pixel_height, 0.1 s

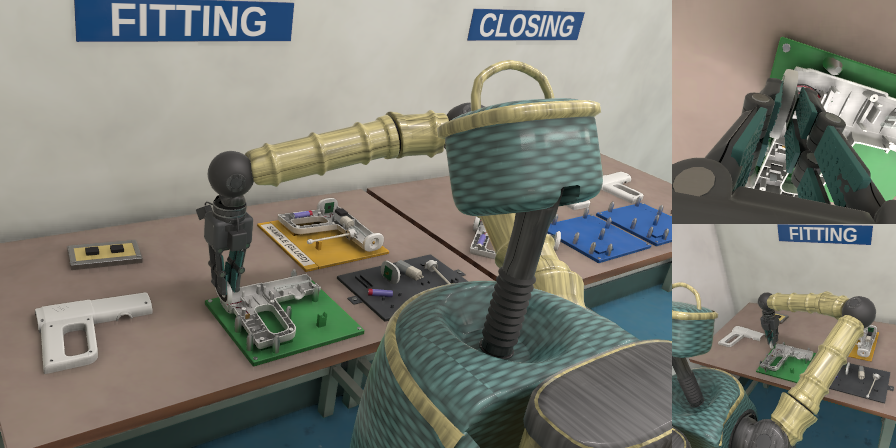R -135 714 1147, 0 100 0, 84 0 55, 15. Camera 791, 5 44 90, 99 -12 0

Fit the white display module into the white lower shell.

R225282071500500500496
